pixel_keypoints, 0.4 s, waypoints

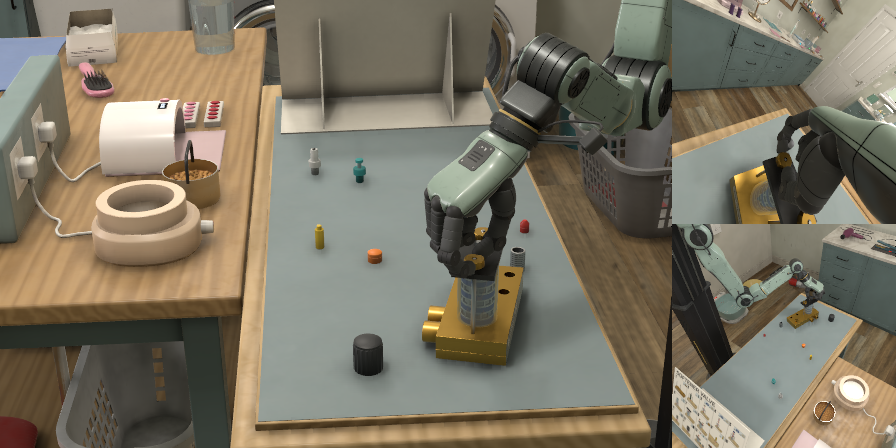R 168 53 1392, 2 89 45, -88 23 -41, 4, tips 12 39 130, 34 71 132, 8 54 84, -14 50 75. Base. Camera 808, -3 -90 -44

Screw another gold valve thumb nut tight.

R636433500640560499627566501t511505497i492496497m500500500r500500500 B500500500
